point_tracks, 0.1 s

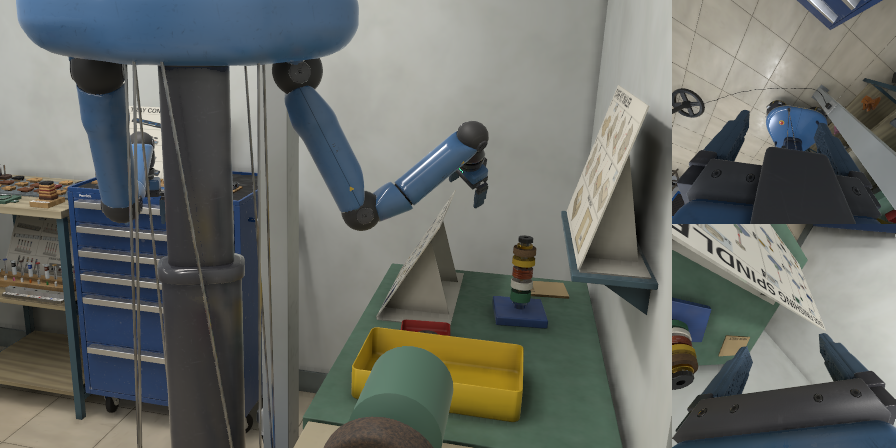R 347 -92 1874, 9 53 85, -54 -69 48, 94. L -563 -14 2076, -2 96 28, 99 -2 13, 94. Base. Camera 1568, 2 -96 -28
0: (468.6, 161.5, 1.772)
1: (478.9, 202.9, 1.846)
2: (452.0, 174.5, 1.901)
10: (141.8, 178.5, 2.043)
11: (164.0, 217.9, 2.083)
12: (124.4, 218.7, 2.068)
base: (0.000, 0.000, 0.000)

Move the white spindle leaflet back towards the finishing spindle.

0: (467.2, 162.2, 1.758)
1: (479.1, 205.6, 1.824)
2: (456.6, 175.9, 1.889)
10: (141.8, 178.5, 2.042)
11: (164.0, 217.9, 2.083)
12: (124.3, 218.7, 2.068)
